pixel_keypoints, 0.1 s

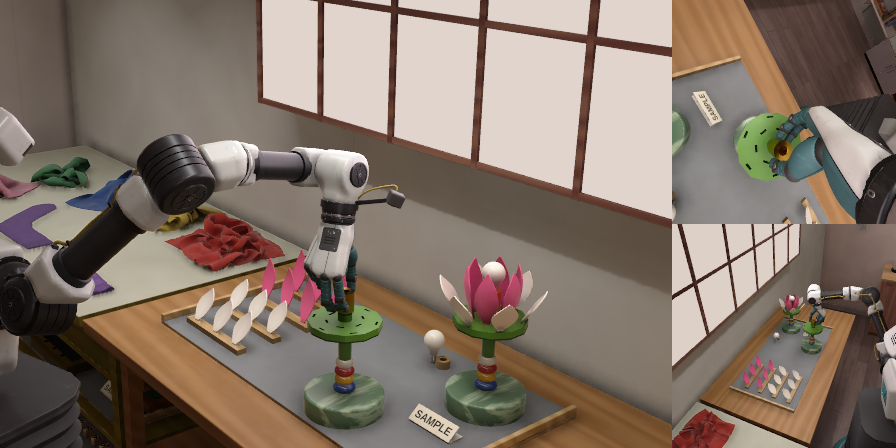R 16 127 1700, 16 75 64, -39 64 -66, 31, tips 17 23 125, 25 69 125, 6 69 126, -10 43 56, -22 42 51. Base. Camera 915, 1 -94 -33

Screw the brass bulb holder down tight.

R508532497508587503507623497t499496500i500503500m500504500r500500500l500500500 B500500500
